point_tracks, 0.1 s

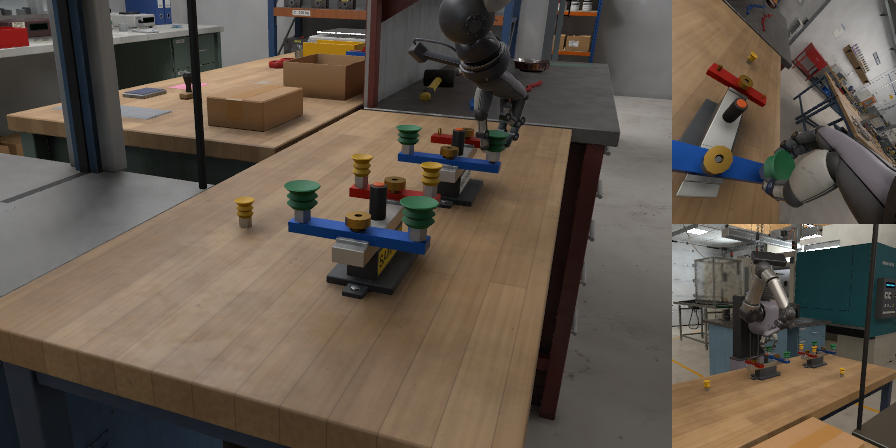R 231 -123 899, -2 93 37, 80 -21 56, 28, tips 12 20 104, 20 60 105, 4 61 104, -8 36 47. Base. Camera 1204, 2 -93 -37
0: (502.2, 54.8, 0.854)
1: (481.8, 141.4, 0.885)
2: (503.1, 137.1, 0.912)
3: (0.012, 0.020, 0.104)
4: (0.020, 0.060, 0.105)
5: (0.004, 0.061, 0.104)
6: (-0.008, 0.036, 0.047)
base: (0.000, 0.000, 0.000)

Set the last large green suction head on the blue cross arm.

0: (501.8, 54.7, 0.855)
1: (484.6, 140.8, 0.889)
2: (499.7, 137.8, 0.908)
3: (0.013, 0.026, 0.103)
4: (0.020, 0.058, 0.104)
5: (0.004, 0.058, 0.103)
